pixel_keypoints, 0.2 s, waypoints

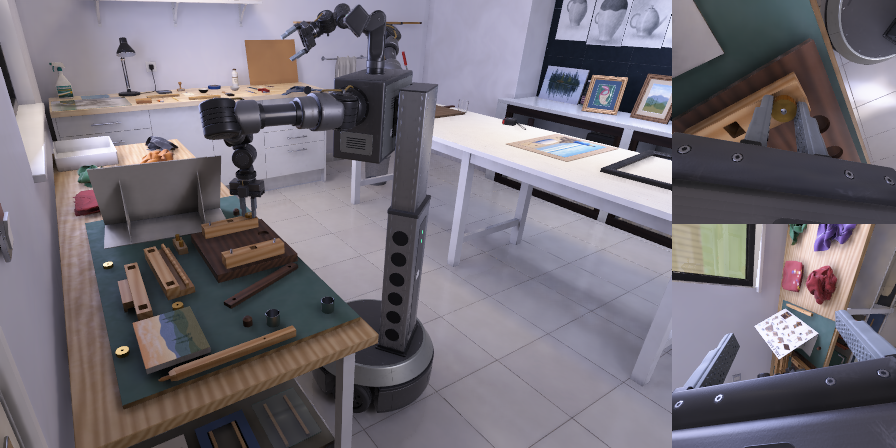R -209 -774 1938, -81 58 -8, 24 46 85, 110. L -307 -39 1558, -1 90 43, 98 9 -16, 25. Base. Camera 736, 1 -90 -43

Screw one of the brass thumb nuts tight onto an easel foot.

R474214500 L410435500421483499405481501 B500500500
